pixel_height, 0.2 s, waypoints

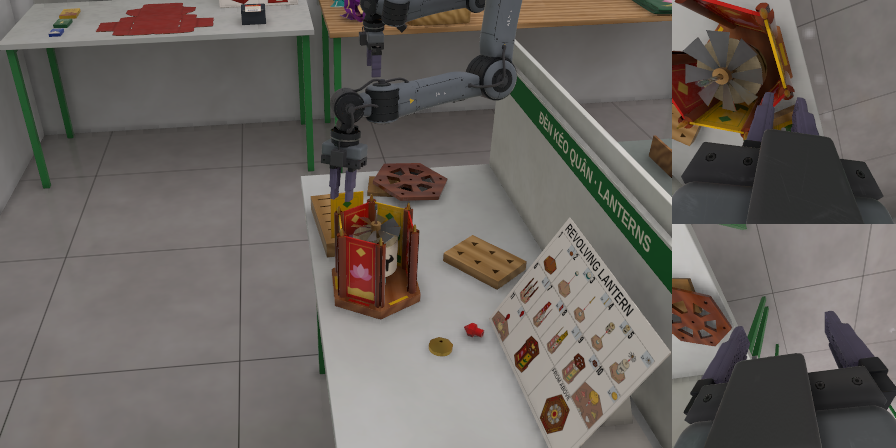R 106 812 2204, 0 100 0, -11 0 99, 94. L -1 839 1449, -7 98 -20, -92 1 39, 25. Base. Camera 1080, -1 54 84, 100 2 0

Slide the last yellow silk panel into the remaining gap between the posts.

R373067268 L341191235501518500500 B500499500
